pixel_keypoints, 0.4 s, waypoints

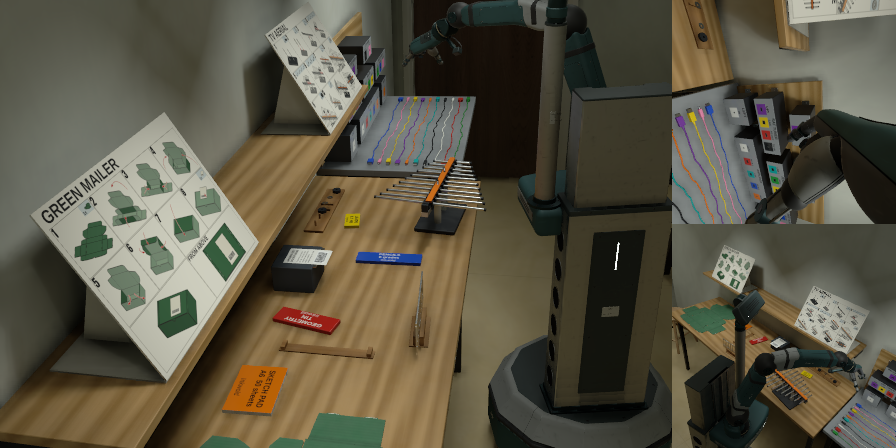R 280 -523 2425, 12 40 91, -99 3 11, 72, tips 15 -12 123, 15 106 124, 6 44 74. Base. Camera 1025, -7 -89 -45

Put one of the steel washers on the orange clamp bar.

R584224500600257500568260500t500500500i500500500m500500501 B550504586
